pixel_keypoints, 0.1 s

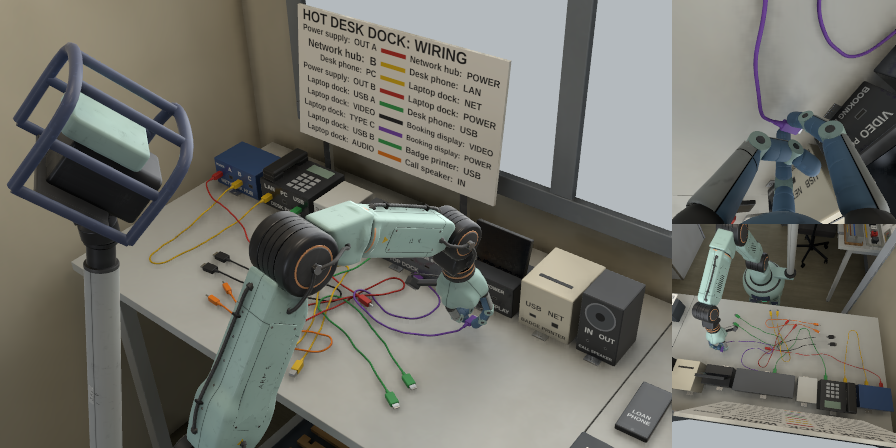R 252 187 1661, 20 68 70, 64 -63 43, 21, tips 0 28 102, 11 7 148, -13 7 147. Base. Camera 1179, -7 -81 -58

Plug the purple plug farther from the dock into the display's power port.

R631576509633640512640625509t500500499i495496497m506498498 B500500500
